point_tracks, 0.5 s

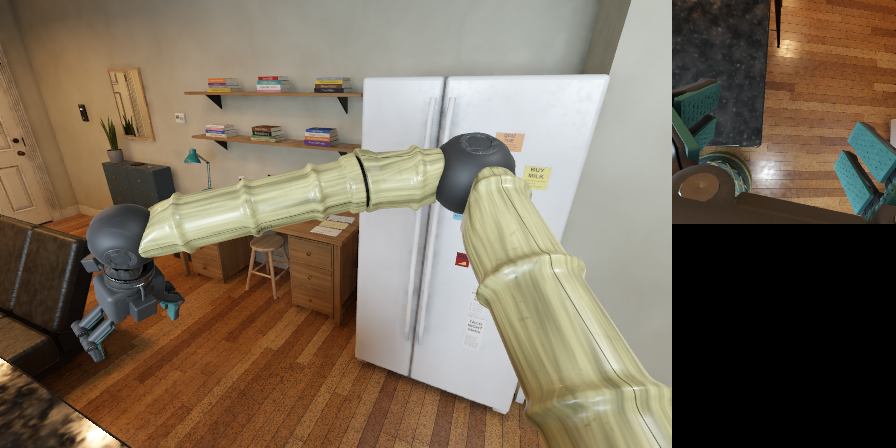R -357 184 570, -34 73 60, 61 -31 73, 112. Base. Head -14 23. Camera 770, 0 -92 -39
0: (130.0, 285.6, 0.499)
1: (89.7, 349.4, 0.522)
2: (169.7, 308.2, 0.618)
base: (0.000, 0.000, 0.000)
head: (-0.252, 0.404)

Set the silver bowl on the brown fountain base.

0: (129.7, 285.8, 0.499)
1: (89.1, 349.9, 0.522)
2: (169.0, 308.4, 0.618)
base: (0.045, 0.006, 0.283)
